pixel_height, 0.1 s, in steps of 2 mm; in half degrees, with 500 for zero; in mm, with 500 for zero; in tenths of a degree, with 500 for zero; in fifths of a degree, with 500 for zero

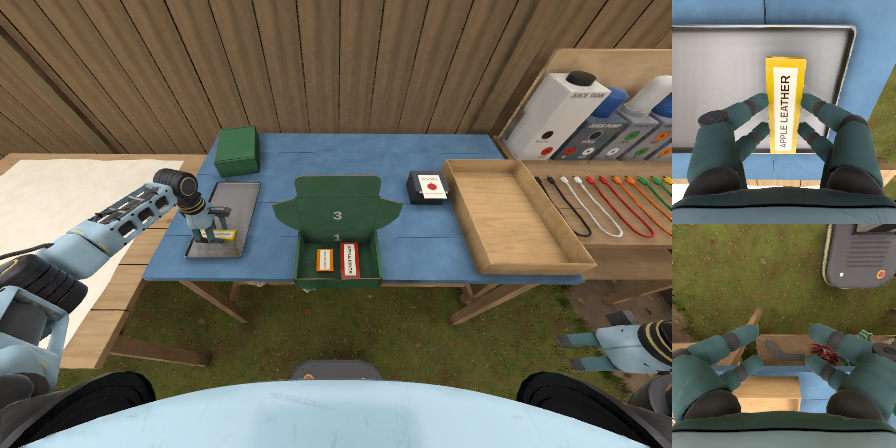R 479 506 46, 0 100 0, -100 0 0, 44, tips 19 -30 114, 19 30 115, -19 31 115, -19 -31 114. L -384 603 392, 0 100 0, 0 0 -100, 30, tips 19 23 130, 19 -23 131, -19 -23 130, -19 23 131. Base. Head 0 54. Camera 1446, 0 81 58, 100 0 0

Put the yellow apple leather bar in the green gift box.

R580354470t500500499i500500500m500501500r500500500 L209224447500503500485t500492498i500514495m500514495r500485495 B500500500 E500500
